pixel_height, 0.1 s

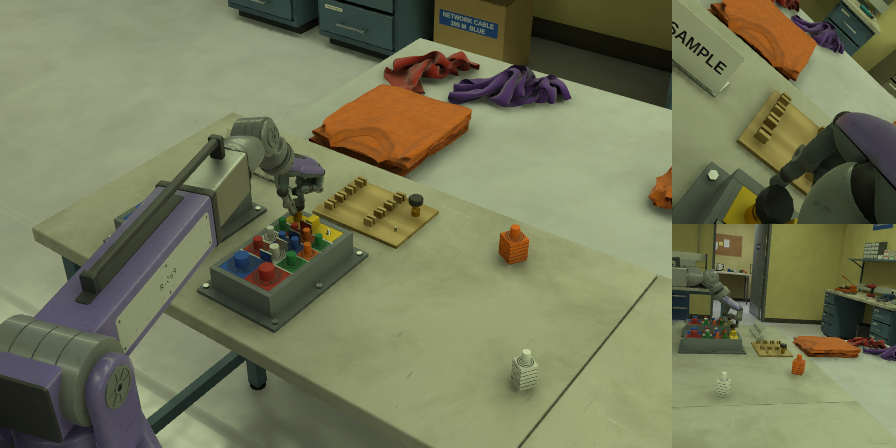R -104 1016 1511, 0 100 0, 62 0 78, 7, tips 9 29 122, 21 67 123, 6 35 80, -8 30 75, -17 31 65. Base. Camera 1115, -2 58 82, 100 3 0

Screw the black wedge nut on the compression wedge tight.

R296202099500500500493t509511497i496490498m500500500r500500500l500500500 B500500500
